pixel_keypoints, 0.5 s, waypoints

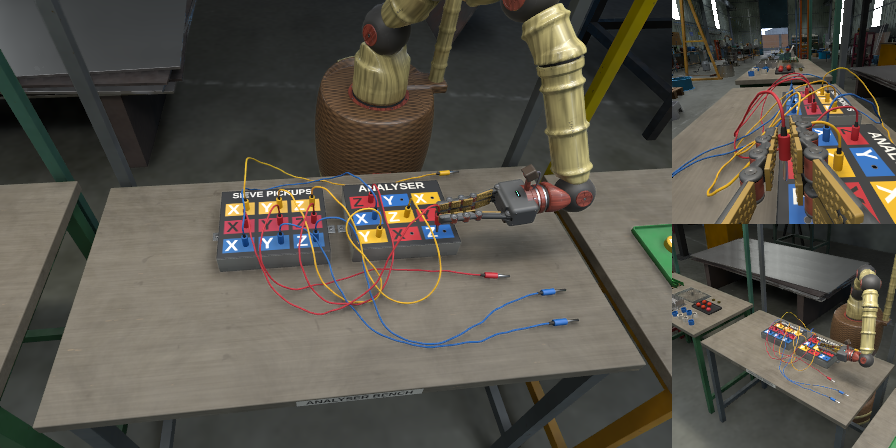R 236 -23 929, -99 16 -1, -12 -74 66, 13. Base. Camera 809, 3 -66 -75

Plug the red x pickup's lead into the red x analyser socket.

R639476536588486531585476521 B500499500
